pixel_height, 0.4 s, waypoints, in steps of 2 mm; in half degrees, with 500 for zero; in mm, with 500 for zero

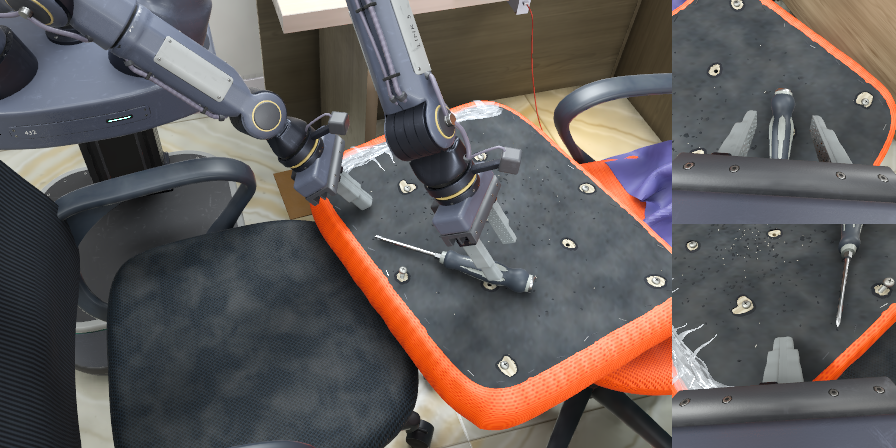R 39 815 738, 68 73 -9, -13 0 -99, 0. L 224 768 596, 54 80 -25, -42 0 -91, 60. Camera 1470, 0 76 65, 100 0 0

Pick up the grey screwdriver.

R361200327500500500500 L501254349499500498500
